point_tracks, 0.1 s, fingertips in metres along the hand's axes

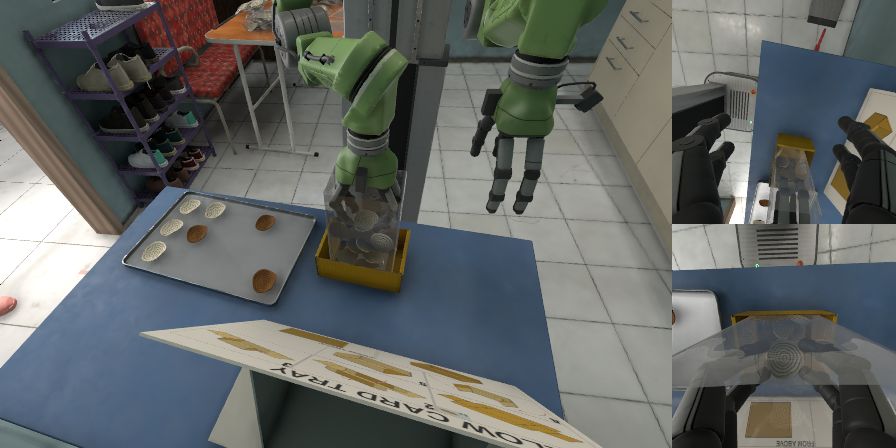R 53 -14 596, 4 68 73, 96 16 -21, 31, tips 18 -23 147, 18 24 147, -18 25 147, -18 -24 146. L 250 -77 520, 5 69 73, -11 73 -68, 120, tips 19 68 146, 18 -68 147, -18 -68 147, -18 68 146. Base. Camera 555, -5 -68 -73
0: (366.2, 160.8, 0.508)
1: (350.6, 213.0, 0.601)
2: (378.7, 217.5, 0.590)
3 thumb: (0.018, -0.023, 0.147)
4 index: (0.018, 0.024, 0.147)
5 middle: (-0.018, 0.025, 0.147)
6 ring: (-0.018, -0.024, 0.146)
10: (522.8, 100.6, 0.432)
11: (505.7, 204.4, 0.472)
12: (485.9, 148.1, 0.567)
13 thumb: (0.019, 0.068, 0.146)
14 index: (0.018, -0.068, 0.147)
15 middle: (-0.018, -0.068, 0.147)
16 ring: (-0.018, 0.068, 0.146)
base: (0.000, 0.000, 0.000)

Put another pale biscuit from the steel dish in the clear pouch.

0: (365.3, 165.4, 0.515)
1: (354.3, 217.4, 0.606)
2: (374.2, 220.6, 0.598)
3 thumb: (0.018, -0.021, 0.146)
4 index: (0.018, 0.021, 0.147)
5 middle: (-0.018, 0.021, 0.147)
6 ring: (-0.018, -0.021, 0.146)
10: (523.0, 100.7, 0.432)
11: (505.9, 204.6, 0.472)
12: (486.0, 148.0, 0.567)
14 index: (0.018, -0.067, 0.147)
15 middle: (-0.018, -0.068, 0.146)
